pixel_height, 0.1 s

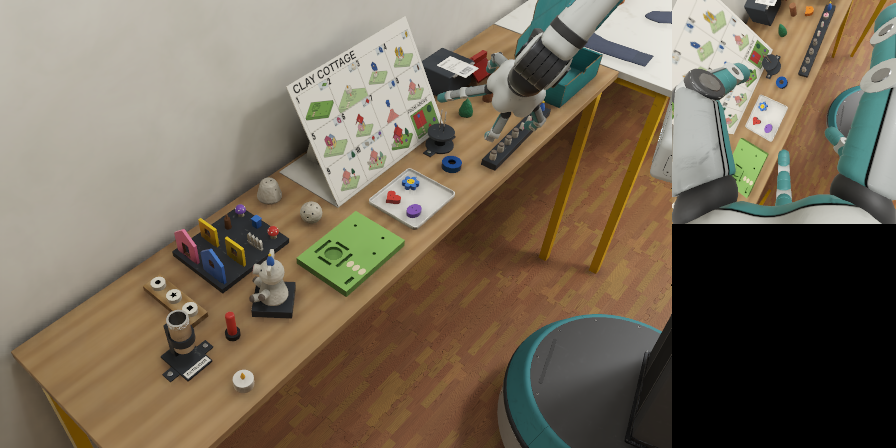R 323 765 1120, -2 75 66, 26 64 -73, 120, tips 0 -71 147, 112 -36 129, 39 54 147, -39 54 147, -112 -36 129. Base. Camera 1083, 0 70 72, 100 0 0

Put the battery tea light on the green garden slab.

R493115316491529524483t500507500i500500500m493491500r507491500l500500500
